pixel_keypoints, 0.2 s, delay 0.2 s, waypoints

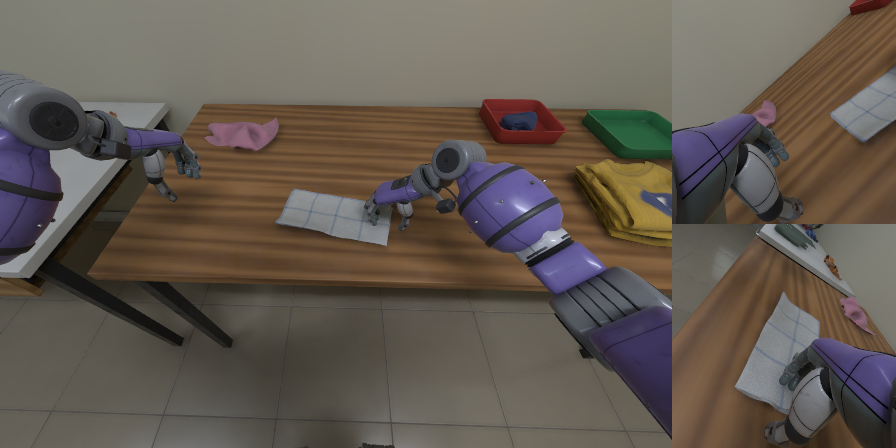R 125 -3 626, 7 63 77, -93 -25 28, 50, tips 15 14 124, 21 79 125, 4 79 125, -13 80 122. L -294 -78 499, 0 62 78, -26 76 -60, 50, tips 15 -15 124, 21 -79 125, 4 -79 126, -13 -79 122. Base. Head 0 52. Camera 507, 0 -62 -78

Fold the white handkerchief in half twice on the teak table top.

R548463461558529452530508474t500500500i500500500m499500500 L312352501335458497359419504t500500500i500500500m500500500r500499500 B501500500 E500500
